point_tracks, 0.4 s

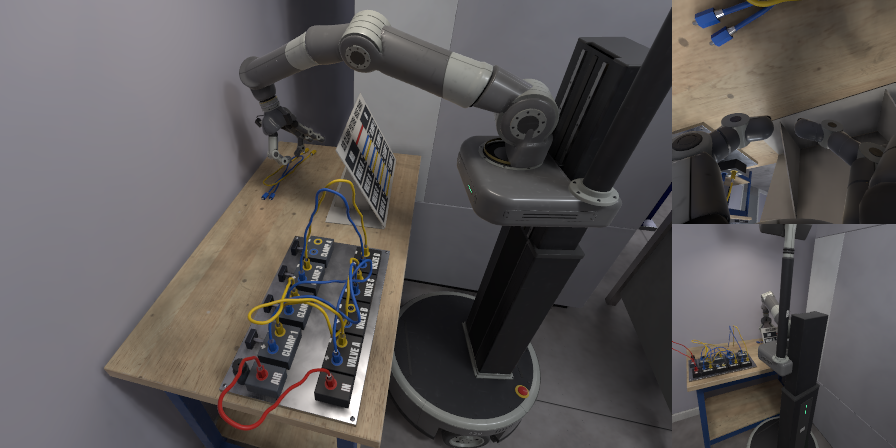R -142 -219 1198, 33 80 50, 60 -58 54, 21, tips 0 -23 158, 30 124 157, 0 21 160, -30 122 159. Base. Camera 747, -2 -76 -65
0: (278.0, 123.9, 1.138)
1: (288.6, 160.5, 1.187)
2: (296.7, 154.6, 1.209)
3: (0.000, -0.023, 0.158)
4: (0.030, 0.124, 0.157)
5: (0.000, 0.021, 0.160)
6: (-0.030, 0.122, 0.159)
base: (0.000, 0.000, 0.000)

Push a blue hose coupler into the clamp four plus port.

0: (287.3, 114.9, 1.207)
1: (290.6, 148.7, 1.277)
2: (297.8, 143.1, 1.299)
5: (0.000, 0.022, 0.160)
6: (-0.030, 0.126, 0.156)
